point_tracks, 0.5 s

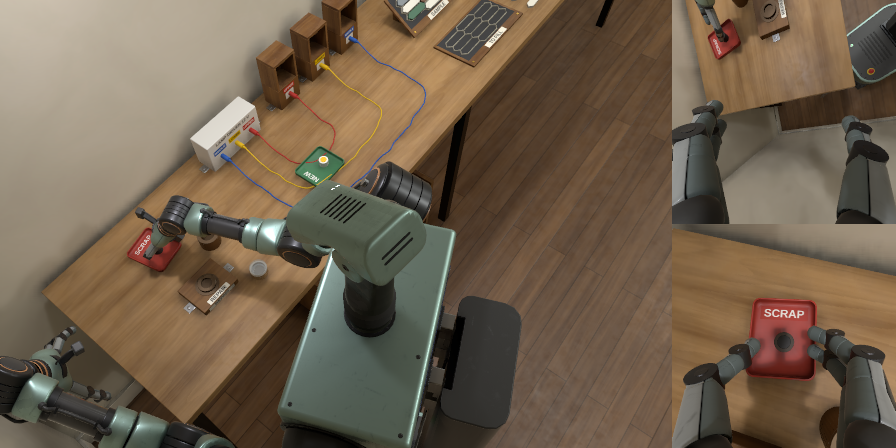R -474 46 1537, -48 28 83, 35 -81 48, 52, tips 0 -35 146, 12 34 147, -12 34 147. L -499 280 1168, 14 10 98, 59 79 -17, 126, tips 0 75 145, 12 -74 147, -12 -74 147. Base. Camera 1368, -5 -52 -85
0: (165.3, 227.9, 1.438)
1: (147.2, 252.0, 1.520)
2: (160.9, 229.2, 1.555)
3: (0.000, -0.035, 0.146)
4: (0.012, 0.034, 0.147)
5: (-0.012, 0.034, 0.147)
10: (46.1, 372.8, 1.050)
11: (103.1, 394.7, 1.156)
12: (65.0, 333.7, 1.180)
13: (0.000, 0.075, 0.145)
14: (0.012, -0.074, 0.147)
15: (-0.012, -0.074, 0.147)
base: (0.000, 0.000, 0.000)

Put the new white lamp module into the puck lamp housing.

0: (190.2, 203.5, 1.438)
1: (174.2, 230.9, 1.523)
2: (190.3, 209.9, 1.559)
3: (0.000, -0.036, 0.146)
4: (0.012, 0.035, 0.147)
5: (-0.012, 0.035, 0.147)
10: (46.2, 372.9, 1.050)
11: (103.1, 394.8, 1.156)
12: (65.0, 333.8, 1.180)
